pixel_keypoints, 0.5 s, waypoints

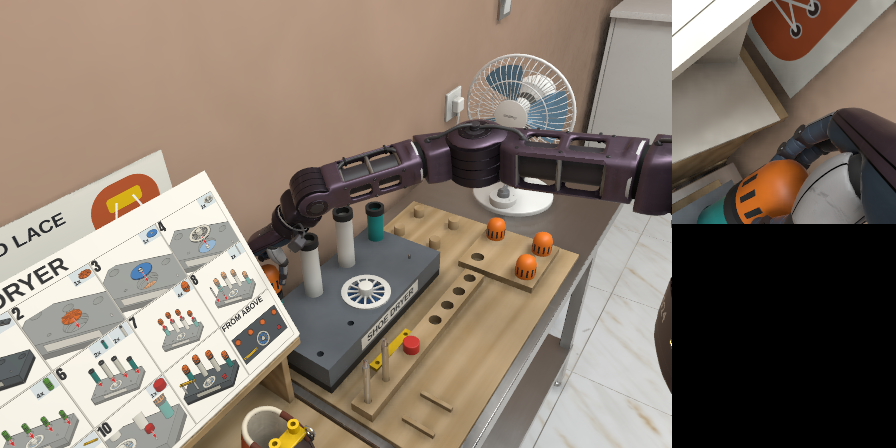R -122 97 934, 7 83 55, -97 -7 23, 34, tips 12 14 105, 21 61 105, 5 61 105, -9 35 47, -18 35 43. Base. Camera 794, -8 -82 -57

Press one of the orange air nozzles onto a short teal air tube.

R422500503443584505421581501t503530491i498485496m500485495r500500500l500500500 B500500500
